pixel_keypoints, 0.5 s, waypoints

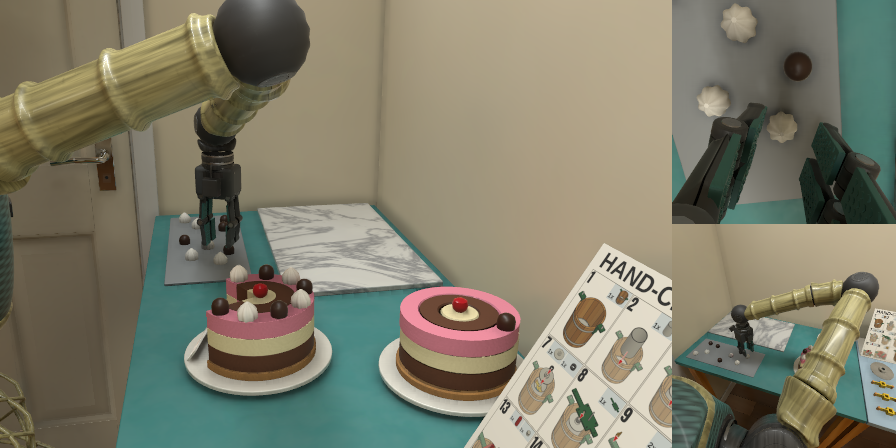R -240 22 1257, -3 95 32, 98 8 -17, 39. Camera 481, 2 -95 -32

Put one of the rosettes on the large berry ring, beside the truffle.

R382460509
